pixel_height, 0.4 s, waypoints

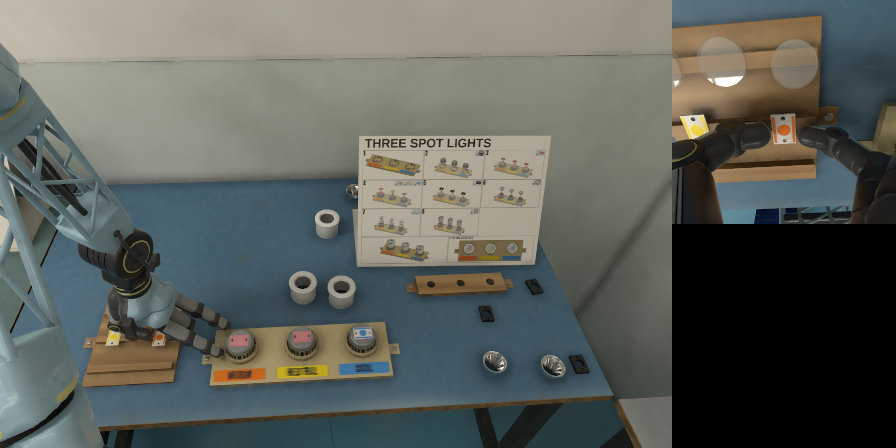R -335 854 493, 0 100 0, 100 0 -5, 25, tips 0 -25 157, 30 125 157, 0 23 159, -30 125 157. Base. Camera 873, 2 72 69, 100 -2 0

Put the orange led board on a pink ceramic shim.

R159337019500501500492t500505501i500501500m500495501r500500500 B500500500
